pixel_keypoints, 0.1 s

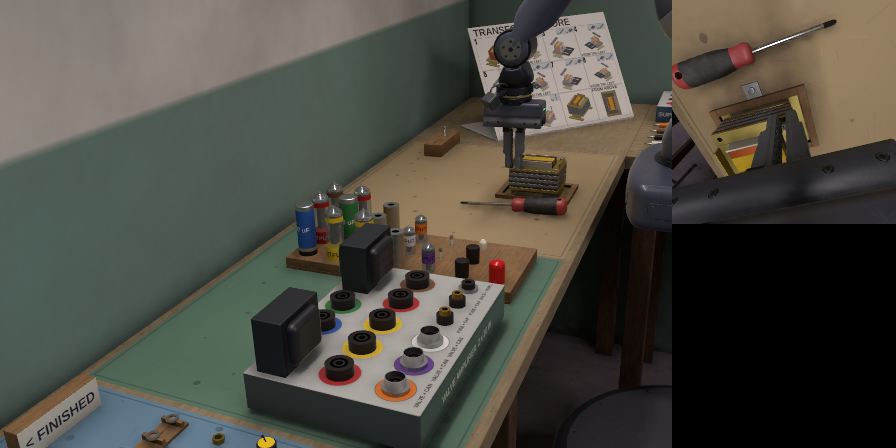R 352 -122 1479, 7 93 35, -89 -10 45, 8. Base. Camera 1329, -7 -93 -37

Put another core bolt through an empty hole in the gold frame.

R676317500685407498666405501 B500500500
